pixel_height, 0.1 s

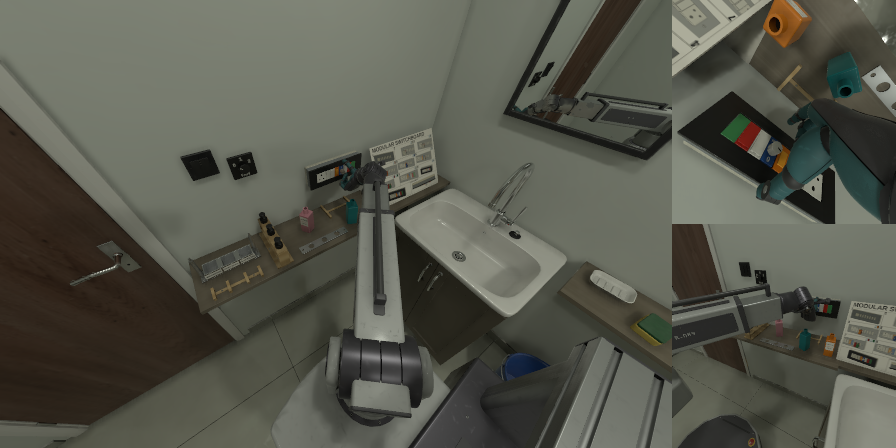R 37 560 850, -56 1 83, 2 100 0, 65, tips 15 -10 122, 16 103 118, 6 37 91, -8 31 78, -18 32 70. Base. Camera 770, 0 72 69, 100 0 0

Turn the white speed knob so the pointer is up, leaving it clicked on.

R343172210500500500498t500502500i500499501m500499496r500500499l500500500 B500500500
